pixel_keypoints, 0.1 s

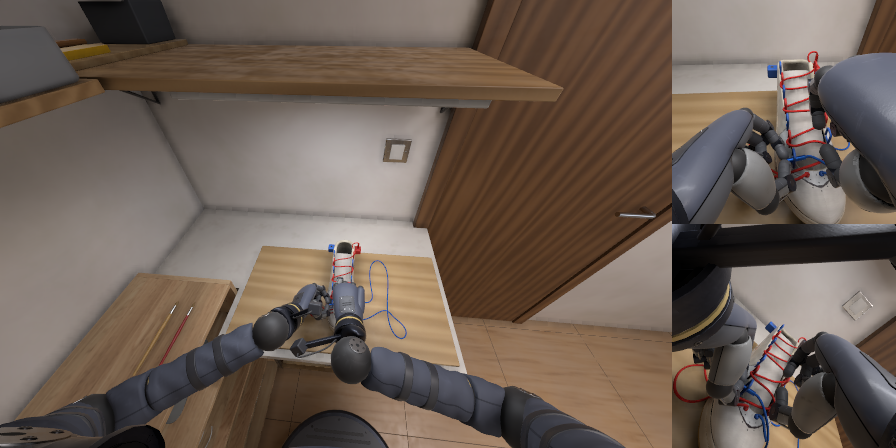R 19 205 619, 7 31 95, -6 -95 32, 5, tips 18 32 107, 18 62 108, 6 43 74, -10 41 66, -22 39 60. L -20 235 652, 60 50 63, 13 72 -68, 0, tips 18 -37 106, 19 -52 108, 7 -44 67, -10 -41 60, -21 -40 54. Base. Camera 1560, 0 -71 -70

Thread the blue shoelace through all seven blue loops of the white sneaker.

R505609501506616501505602501t500499500i499500500m500500500r500500499l500500500 L463601501493624499492614499t500496498i500504498m500500499r500500500l500500500 B500500500
